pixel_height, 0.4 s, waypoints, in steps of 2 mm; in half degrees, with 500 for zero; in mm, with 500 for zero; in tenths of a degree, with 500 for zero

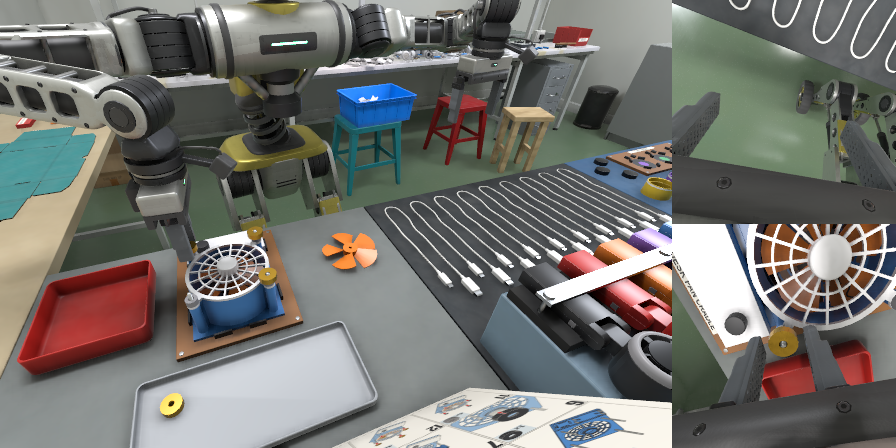R -231 329 384, -1 100 0, 28 0 -96, 36. L 318 251 763, 0 100 0, -88 0 -47, 110. Base. Camera 1223, 0 60 80, 100 0 0

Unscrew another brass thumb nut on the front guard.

R186242447501440500464 L471112486 B500500500
